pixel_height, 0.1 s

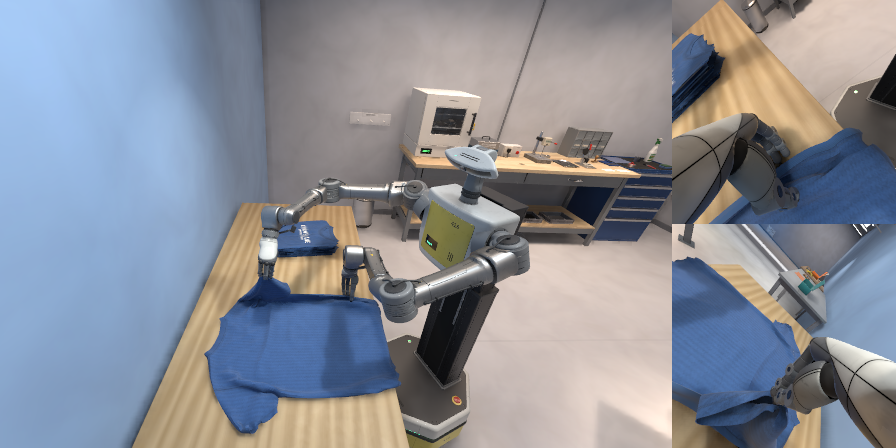R -206 780 918, -14 99 -1, 7 0 -100, 0, tips 18 46 135, 26 51 135, 7 57 137, -11 52 131. L 134 935 992, 3 91 -42, 6 -42 -91, 44, tips 14 -21 134, 24 -81 135, 6 -80 135, -11 -81 131. Base. Camera 963, 4 50 86, 100 -7 0

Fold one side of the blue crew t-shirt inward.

R268274183t505535483i493483492m499487493r500500500 L352297028500500500501t500500500i500500500m500500500r500500500 B500500500
